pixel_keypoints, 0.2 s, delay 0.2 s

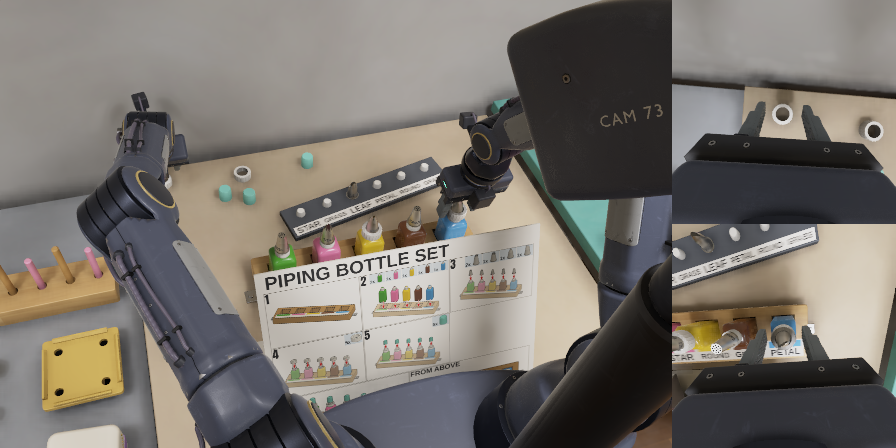R 217 -31 1107, -11 44 89, 95 -21 22, 50. L -348 -113 1228, -19 16 97, 96 -19 22, 52. Base. Camera 951, 5 -63 -78

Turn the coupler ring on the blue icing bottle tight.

R636406513612495489626456511 L319389500343409500306418500 B500500500
